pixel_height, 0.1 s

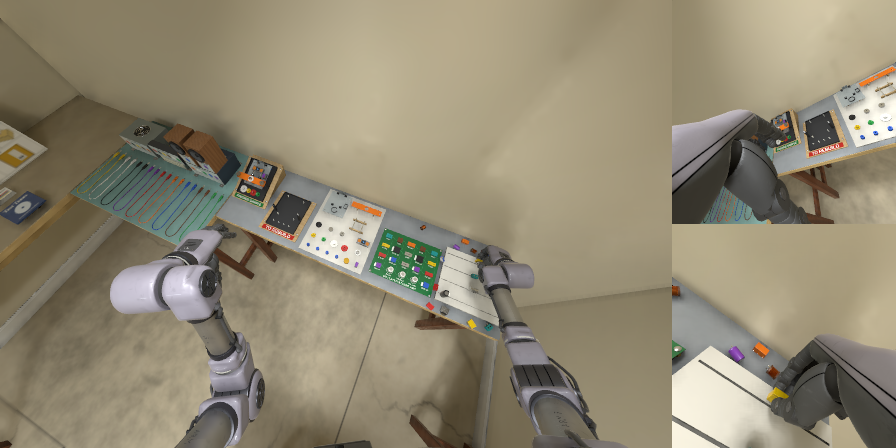R 580 874 258, 1 100 2, 42 -2 91, 4, tips 15 37 124, 21 55 125, 5 56 125, -11 40 60, -27 38 55. L -290 556 178, -7 100 6, -5 5 -100, 96, tips 15 12 123, 26 -105 124, 5 -106 125, -16 -106 122, -40 -102 103. Base. Head -6 64. Camera 930, 0 90 43, 100 0 0

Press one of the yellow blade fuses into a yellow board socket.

R476259067501499500496t502515495i499490496m500492496r500501497l500501498 L223254373t500500500l500500500 B500500500
